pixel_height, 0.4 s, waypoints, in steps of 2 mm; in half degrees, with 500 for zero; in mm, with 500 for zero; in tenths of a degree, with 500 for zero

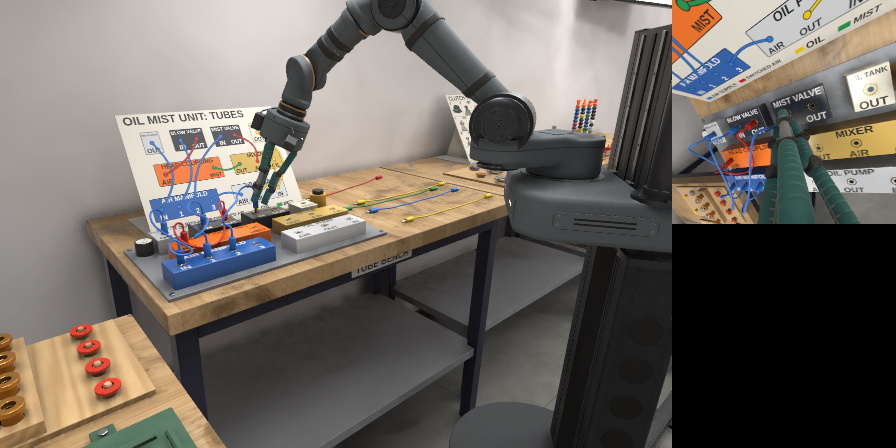R -179 280 999, -39 92 0, 48 21 85, 15. Base. Camera 1184, 0 33 94, 100 0 0

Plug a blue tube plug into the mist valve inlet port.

R258199448500500500485
